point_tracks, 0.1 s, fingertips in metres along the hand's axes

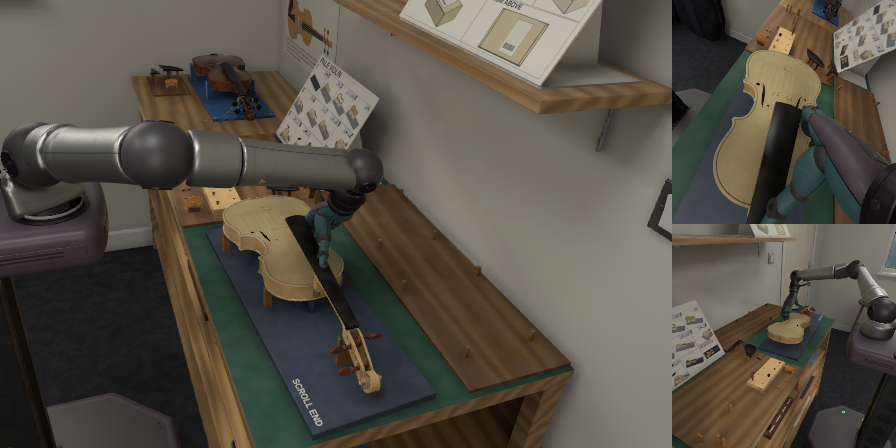R -47 60 1170, -25 93 28, -24 -33 91, 96, tips 14 -37 105, 21 129 107, 5 130 108, -13 131 104, -31 125 84. Base. Camera 775, 8 -85 -52
0: (325.9, 196.4, 1.137)
1: (317.5, 264.3, 1.117)
2: (305.9, 242.2, 1.223)
3 thumb: (0.014, -0.037, 0.105)
4 index: (0.021, 0.129, 0.107)
5 middle: (0.005, 0.130, 0.108)
6 ring: (-0.013, 0.131, 0.104)
7 little: (-0.031, 0.125, 0.084)
base: (0.000, 0.000, 0.000)

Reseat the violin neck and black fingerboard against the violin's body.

0: (325.0, 202.8, 1.142)
1: (316.0, 270.5, 1.124)
2: (304.2, 247.1, 1.229)
3 thumb: (0.007, -0.032, 0.110)
4 index: (0.021, 0.130, 0.107)
5 middle: (0.003, 0.128, 0.110)
